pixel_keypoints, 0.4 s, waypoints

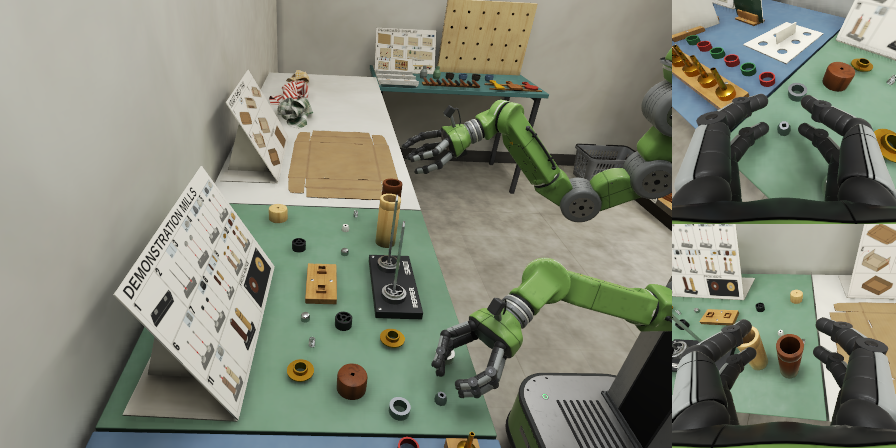R 204 -176 1190, -91 39 13, -10 -52 85, 70, tips 18 -43 147, 18 43 147, -18 44 147, -18 -43 147. L 200 262 780, -74 63 -22, -58 -45 68, 35, tips 18 26 147, 18 -26 147, -18 -26 147, -18 26 146. Base. Camera 1480, 5 -85 -52

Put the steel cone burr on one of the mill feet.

R619371500580411497572388503t500500500i500501500m500500500r500501501 L650673510595732504613756517t500491500i500509500m500508500r500492500 B500500500
